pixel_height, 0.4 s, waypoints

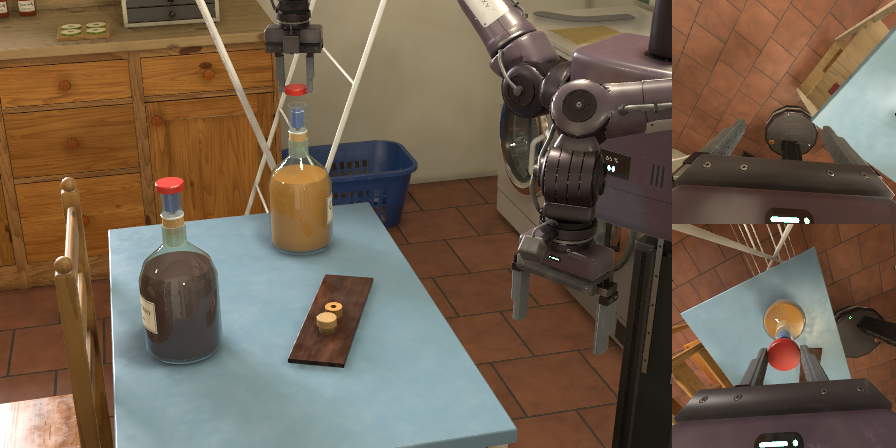R -92 565 1915, 0 100 0, 100 0 -9, 46. L 275 644 1081, 0 100 0, -70 0 71, 110. Base. Camera 919, -1 42 91, 100 2 0

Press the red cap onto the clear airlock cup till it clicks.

R295086351500500500491 L559325275500500500500 B500500500
